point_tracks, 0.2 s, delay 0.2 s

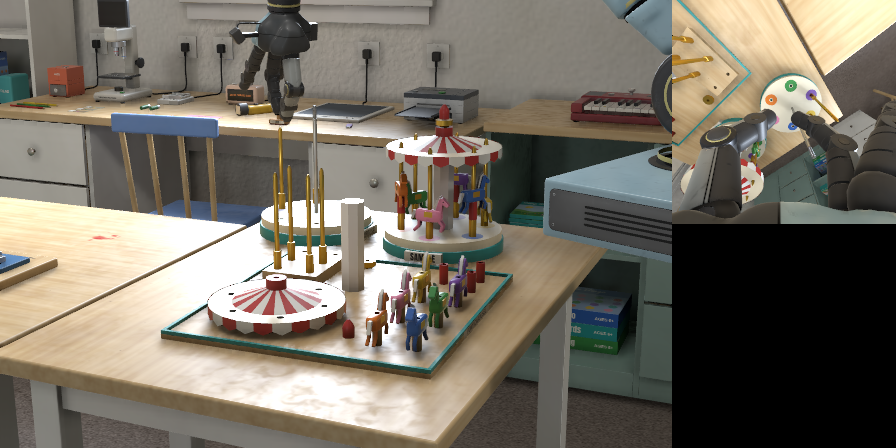R -100 -219 1989, -4 93 37, -40 -36 84, 19, tips 0 -23 176, 30 125 157, 0 20 178, -30 124 157. Base. Camera 575, -1 -97 -26
0: (282.2, 40.8, 1.944)
1: (284.9, 107.6, 1.973)
2: (277.2, 102.0, 2.006)
3: (0.000, -0.023, 0.176)
4: (0.030, 0.125, 0.157)
5: (0.000, 0.020, 0.178)
6: (-0.030, 0.124, 0.157)
base: (0.000, 0.000, 0.000)

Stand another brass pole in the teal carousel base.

0: (286.9, 59.9, 1.851)
1: (290.8, 129.9, 1.876)
2: (278.7, 124.7, 1.906)
4: (0.030, 0.124, 0.157)
5: (0.000, 0.019, 0.178)
